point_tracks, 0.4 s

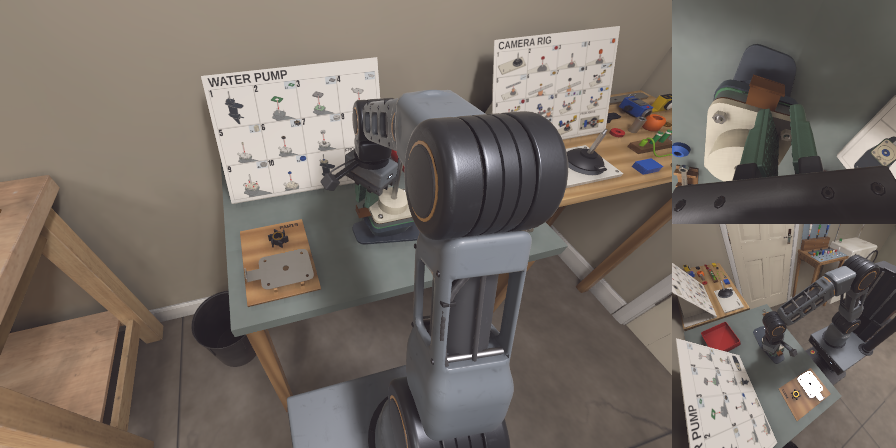R 69 -60 709, 0 66 75, -72 -52 46, 15. Base. Head -14 49. Camera 590, 0 -66 -75
0: (371.0, 150.7, 0.619)
1: (372.7, 199.6, 0.701)
2: (360.5, 191.9, 0.717)
base: (0.000, 0.000, 0.000)
head: (-0.249, 0.848)

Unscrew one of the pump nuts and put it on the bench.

0: (370.1, 149.3, 0.622)
1: (370.6, 200.8, 0.699)
2: (360.3, 188.6, 0.725)
